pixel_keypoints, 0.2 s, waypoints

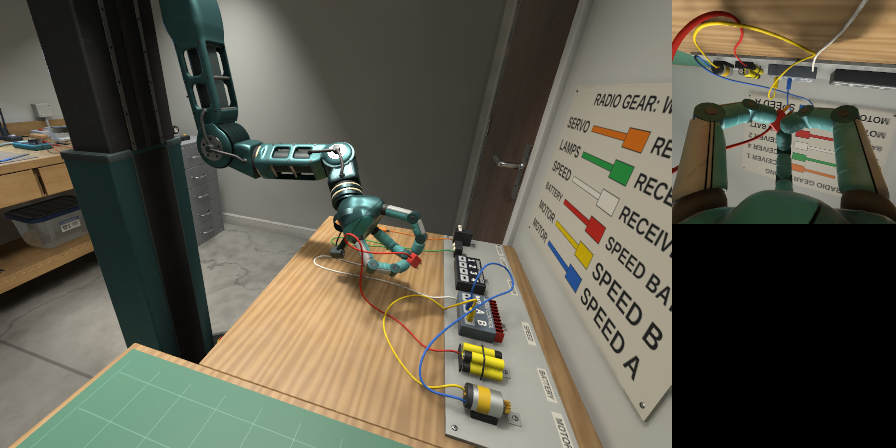R 132 63 510, 74 62 -26, 66 -57 49, 11, tips 0 -18 137, 4 3 128, -16 9 136. Base. Camera 353, 5 -91 -42

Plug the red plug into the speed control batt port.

R538496459594564499594558507t500511493i500500501m514492490 B500500499
